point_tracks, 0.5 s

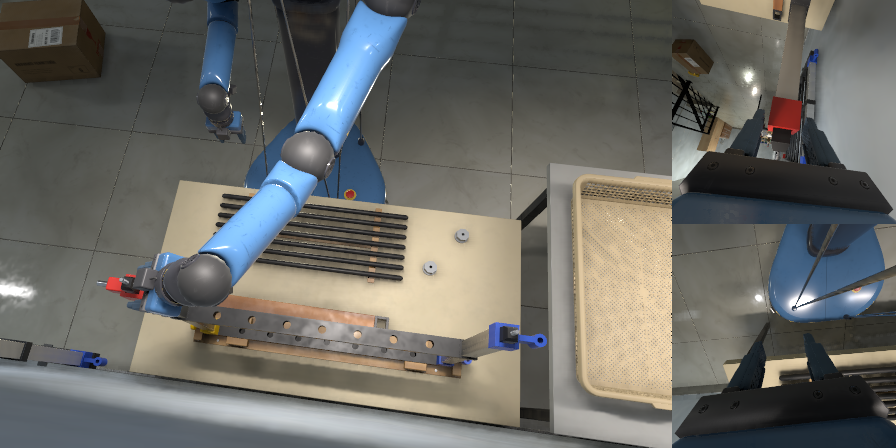R -311 -260 1449, 3 27 96, 100 4 -4, 54. L -341 113 846, -69 14 71, -14 93 -33, 54. Base. Camera 2010, -2 -33 -94
0: (221.8, 117.4, 1.333)
1: (219.7, 136.2, 1.450)
2: (244.0, 137.1, 1.448)
10: (171.9, 283.3, 0.761)
11: (135.7, 307.7, 0.834)
12: (147.3, 266.9, 0.858)
base: (0.000, 0.000, 0.000)

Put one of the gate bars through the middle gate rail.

0: (222.0, 117.4, 1.333)
1: (219.8, 136.1, 1.450)
2: (244.1, 137.0, 1.447)
10: (197.4, 274.8, 0.756)
11: (161.9, 293.0, 0.835)
12: (168.5, 269.0, 0.850)
